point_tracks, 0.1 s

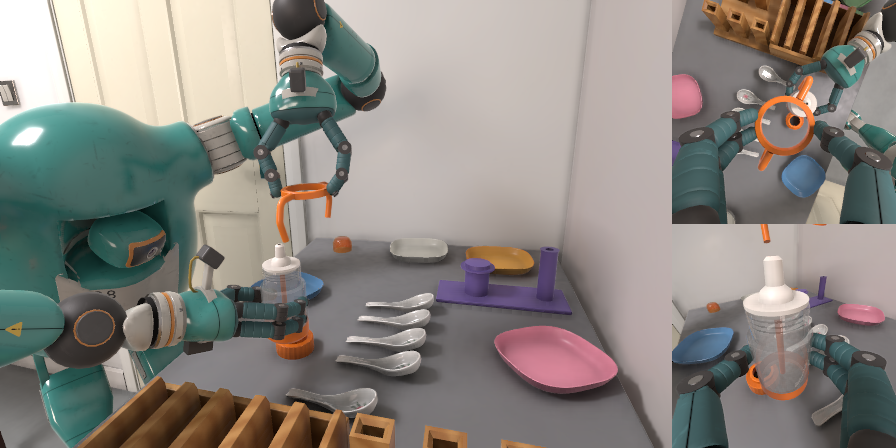R -73 110 548, 73 3 68, 67 18 -72, 55, tips 0 -39 145, 12 33 146, -12 33 146. L -40 -53 535, 4 100 -2, -100 4 5, 59, tips 0 40 145, 12 -36 146, -12 -36 147. Base. Camera 368, -5 -96 -28
0: (198.3, 313.4, 0.465)
1: (267.3, 293.9, 0.574)
2: (298.3, 311.4, 0.521)
3: (0.000, -0.039, 0.145)
4: (0.012, 0.033, 0.146)
5: (-0.012, 0.033, 0.146)
10: (301.5, 95.9, 0.537)
11: (276.1, 185.5, 0.537)
12: (334.3, 182.6, 0.533)
13: (0.000, 0.040, 0.145)
14: (0.012, -0.036, 0.146)
15: (-0.012, -0.036, 0.147)
base: (0.000, 0.000, 0.000)

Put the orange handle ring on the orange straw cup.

0: (198.2, 313.3, 0.465)
1: (270.0, 295.4, 0.569)
2: (294.9, 309.4, 0.526)
3: (0.000, -0.004, 0.135)
4: (0.012, 0.005, 0.137)
5: (-0.012, 0.006, 0.138)
10: (284.7, 102.1, 0.524)
11: (260.9, 192.8, 0.527)
12: (307.5, 192.2, 0.515)
13: (0.000, 0.026, 0.143)
14: (0.012, -0.024, 0.144)
15: (-0.012, -0.025, 0.145)
